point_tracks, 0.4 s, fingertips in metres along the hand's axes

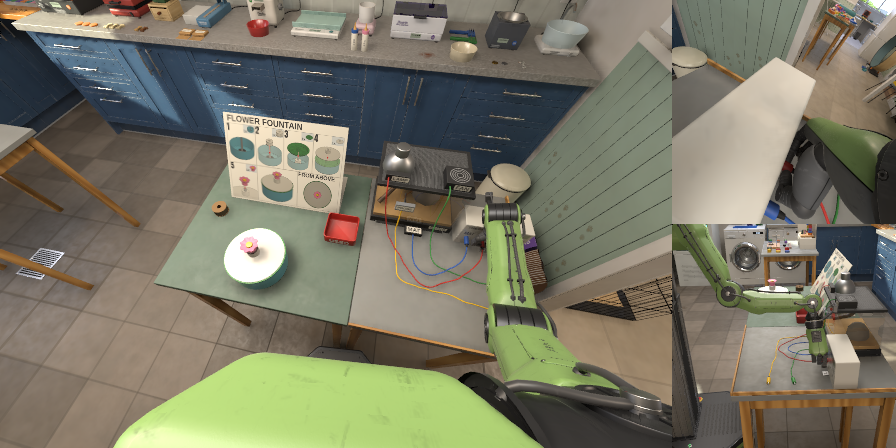R 466 74 798, -23 38 90, 95 30 11, 2, tips 15 35 105, 19 61 109, 7 45 63, -10 43 56. Base. Camera 743, 0 -54 -84
0: (509.8, 233.1, 0.690)
1: (474.8, 244.6, 0.796)
2: (480.8, 246.6, 0.799)
3 thumb: (0.015, 0.035, 0.105)
4 index: (0.019, 0.061, 0.109)
5 middle: (0.007, 0.045, 0.063)
6 ring: (-0.010, 0.043, 0.056)
base: (0.000, 0.000, 0.000)

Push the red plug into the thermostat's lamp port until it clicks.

0: (511.6, 232.9, 0.682)
1: (475.0, 244.6, 0.788)
2: (483.4, 247.4, 0.791)
3 thumb: (0.016, 0.029, 0.106)
4 index: (0.017, 0.066, 0.108)
5 middle: (0.007, 0.044, 0.069)
6 ring: (-0.010, 0.041, 0.062)
